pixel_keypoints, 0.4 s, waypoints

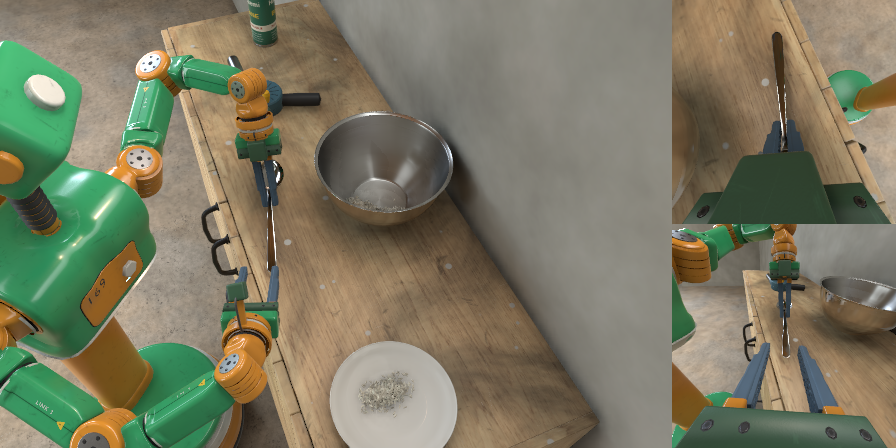R -128 83 920, -2 -50 86, 100 -2 1, 40. L -131 -48 1096, 12 87 48, -99 12 3, 8. Camera 878, 0 -60 -80

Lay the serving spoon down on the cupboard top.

R414644500 L397295550414377552422372557
